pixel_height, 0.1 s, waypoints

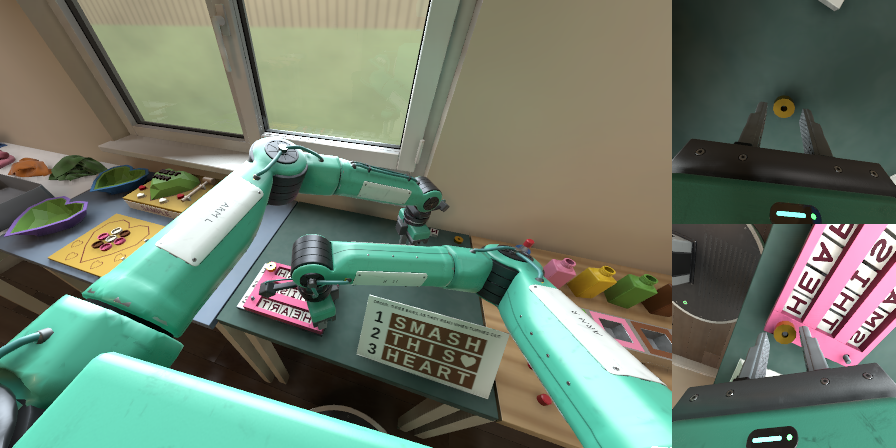R -40 522 237, 1 100 -1, -34 1 94, 37. L 225 549 473, 1 100 1, 18 1 -98, 40. Base. Camera 586, 0 69 73, 100 0 0

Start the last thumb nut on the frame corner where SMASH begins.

R326313094499477501503 L404249021500500500500 B500500500
